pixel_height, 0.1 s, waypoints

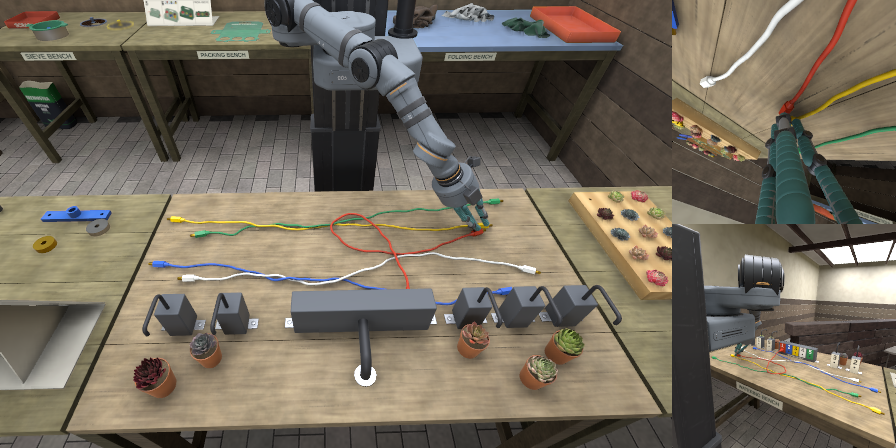R 395 687 655, 58 82 -3, -82 58 3, 25. Base. Camera 719, 0 72 69, 100 0 0

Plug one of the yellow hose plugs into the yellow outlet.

R474220042499501500499 B500501500
